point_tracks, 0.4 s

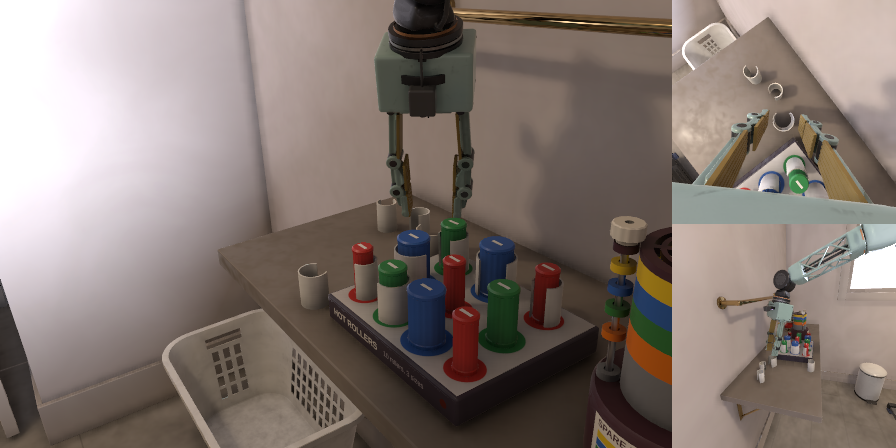R 141 -38 889, 13 77 62, 97 4 -25, 61. Camera 439, -7 -91 -41
0: (428.0, 126.2, 0.815)
1: (403.4, 196.5, 0.899)
2: (458.5, 198.3, 0.879)

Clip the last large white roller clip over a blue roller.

0: (428.4, 161.5, 0.834)
1: (404.3, 227.1, 0.919)
2: (458.2, 229.5, 0.898)
